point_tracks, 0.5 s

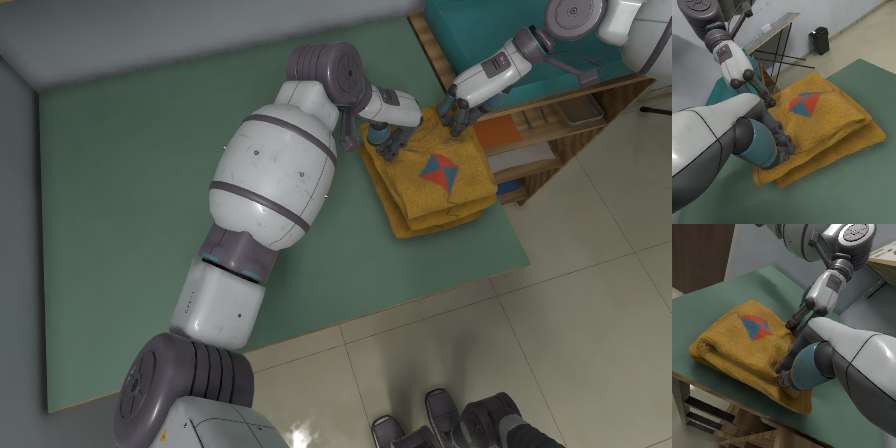R 244 -195 783, -10 40 91, -95 22 -20, 0, tips 19 49 154, 29 63 155, 5 62 154. L 101 -146 765, 0 38 93, -94 32 -13, 0, tips 18 -52 152, 33 -55 152, 6 -64 155. Base. Camera 721, 2 -38 -93
0: (484.3, 80.9, 0.674)
1: (461.9, 124.0, 0.785)
2: (453.0, 125.7, 0.781)
3: (0.019, 0.049, 0.154)
4: (0.029, 0.063, 0.155)
5: (0.005, 0.062, 0.154)
10: (395.6, 107.9, 0.654)
11: (382.2, 149.4, 0.764)
12: (391.7, 146.4, 0.766)
13: (0.018, -0.052, 0.152)
14: (0.033, -0.055, 0.152)
15: (0.006, -0.064, 0.155)
base: (0.000, 0.000, 0.000)

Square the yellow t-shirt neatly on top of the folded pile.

0: (484.3, 80.9, 0.674)
1: (461.9, 124.0, 0.786)
2: (452.9, 125.7, 0.782)
3: (0.025, 0.080, 0.142)
4: (0.029, 0.043, 0.147)
5: (0.006, 0.054, 0.149)
10: (394.7, 105.2, 0.649)
11: (381.4, 147.4, 0.759)
12: (391.0, 144.3, 0.761)
13: (0.024, -0.077, 0.142)
14: (0.029, -0.045, 0.147)
15: (0.007, -0.053, 0.150)
